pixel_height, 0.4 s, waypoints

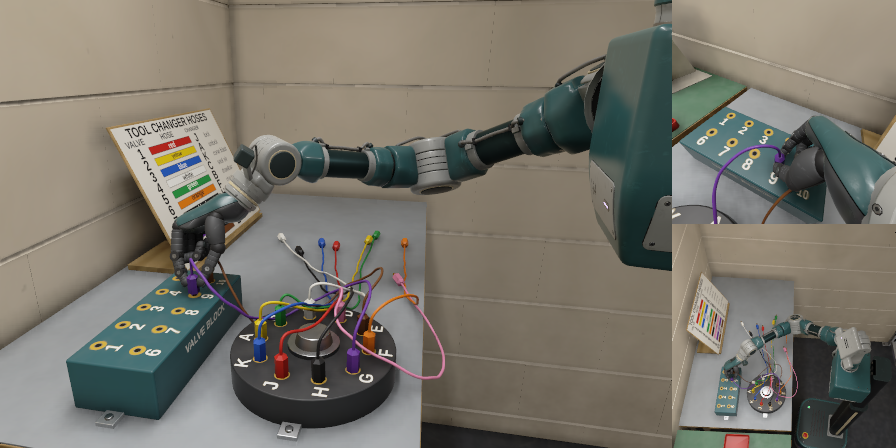R -214 307 645, -6 88 -46, -100 -1 9, 1, tips 15 35 123, 16 58 125, 6 44 67, -10 40 59, -21 40 54. Base. Camera 404, 0 32 95, 100 -1 0

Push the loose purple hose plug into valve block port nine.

R196290076501500498499t504532485i507467483m500500496r499502498l500501498 B500500500
